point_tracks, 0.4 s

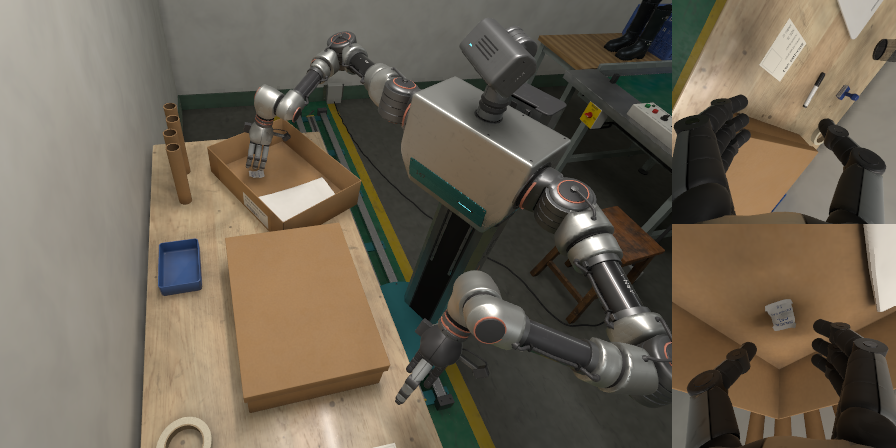R -280 -231 1462, -31 66 68, 9 74 -67, 65, tips 0 -42 145, 23 41 147, 0 41 146, -23 41 146. L 152 321 840, -43 82 38, -52 12 -85, 82, tips 0 51 145, 23 -49 147, 0 -49 147, -23 -49 147. Base. Camera 1022, 9 -68 -73
0: (261.0, 128.6, 1.380)
1: (255.0, 149.2, 1.490)
2: (254.1, 164.5, 1.433)
3: (0.000, -0.042, 0.145)
4: (0.023, 0.041, 0.147)
5: (0.000, 0.041, 0.146)
6: (-0.023, 0.041, 0.146)
10: (442.7, 340.5, 0.795)
11: (401.4, 395.2, 0.797)
12: (420.0, 372.5, 0.883)
13: (0.000, 0.051, 0.145)
14: (0.023, -0.049, 0.147)
15: (0.000, -0.049, 0.147)
16: (-0.023, -0.049, 0.147)
base: (0.000, 0.000, 0.000)

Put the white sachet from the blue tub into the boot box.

0: (261.6, 108.4, 1.335)
1: (252.3, 129.7, 1.445)
2: (251.1, 146.3, 1.382)
3: (0.000, -0.047, 0.145)
4: (0.023, 0.046, 0.147)
5: (0.000, 0.046, 0.146)
6: (-0.023, 0.046, 0.146)
10: (442.8, 340.5, 0.795)
11: (401.5, 395.2, 0.798)
12: (420.1, 372.5, 0.884)
